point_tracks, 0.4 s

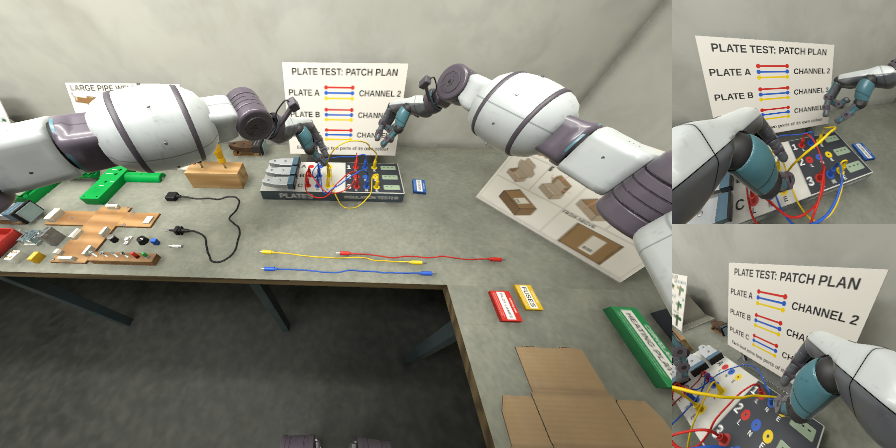R 156 -288 757, -48 68 55, -30 -72 63, 7, tips 21 38 153, 24 78 155, 9 54 92. L -40 -207 690, 56 57 60, -8 75 -65, 9, tips 21 -38 153, 24 -78 155, 8 -56 96. Base. Camera 1352, 0 -63 -78
0: (404.2, 103.0, 0.691)
1: (382.9, 139.7, 0.748)
2: (379.5, 135.9, 0.765)
3: (0.021, 0.038, 0.153)
4: (0.024, 0.078, 0.155)
5: (0.009, 0.054, 0.092)
10: (296.0, 123.0, 0.619)
11: (321.4, 158.3, 0.681)
12: (322.5, 153.1, 0.700)
13: (0.021, -0.038, 0.153)
14: (0.024, -0.078, 0.155)
15: (0.008, -0.056, 0.096)
base: (0.000, 0.000, 0.000)

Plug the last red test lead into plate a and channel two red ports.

0: (416.0, 92.8, 0.643)
1: (394.3, 133.7, 0.708)
2: (390.8, 129.7, 0.726)
4: (0.024, 0.077, 0.155)
10: (286.0, 111.3, 0.573)
11: (310.8, 151.9, 0.642)
12: (312.1, 146.6, 0.660)
14: (0.023, -0.079, 0.155)
15: (0.008, -0.054, 0.093)
